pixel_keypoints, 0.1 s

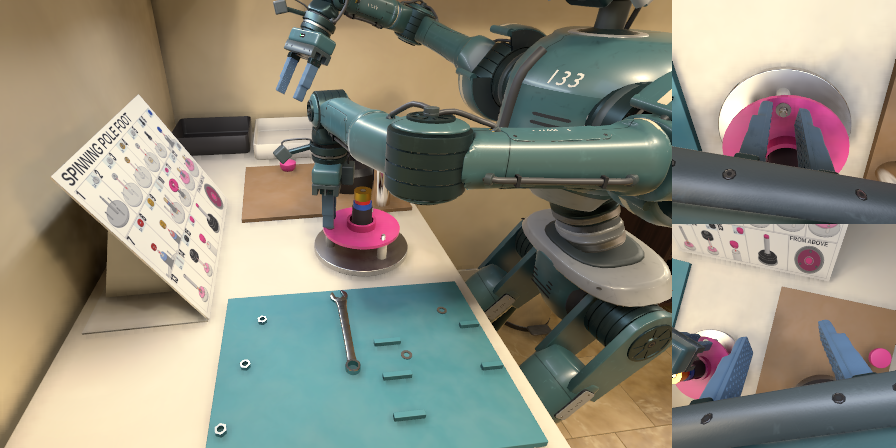R -95 -279 858, -42 88 21, -56 -44 70, 66. L -13 -14 793, -1 86 51, 12 -51 85, 24. Base. Camera 477, 0 -86 -52

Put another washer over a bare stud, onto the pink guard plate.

R477217500 L498375461499458465496475463
